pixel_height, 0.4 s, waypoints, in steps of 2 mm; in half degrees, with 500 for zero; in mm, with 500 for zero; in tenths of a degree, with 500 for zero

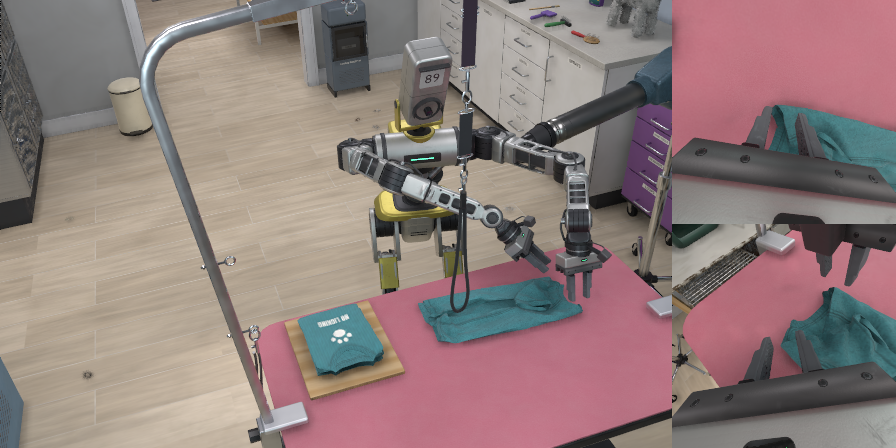R 502 1228 1501, 70 63 -33, -39 -5 -92, 32. L 559 1227 1364, 4 95 -31, -96 -5 -28, 34. Base. Camera 2189, -4 57 82, 100 8 0

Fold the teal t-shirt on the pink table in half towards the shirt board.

R548271467500500500500 L577302462500500500497
